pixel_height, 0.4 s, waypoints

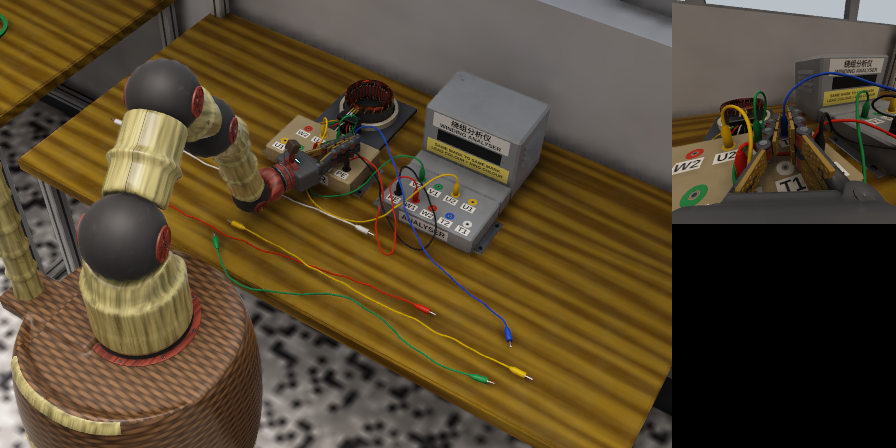R 42 1437 1596, 79 1 62, 62 0 -79, 10. Base. Camera 1511, 0 73 68, 100 -1 0

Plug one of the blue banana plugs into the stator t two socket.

R349142073499499501513 B500500500
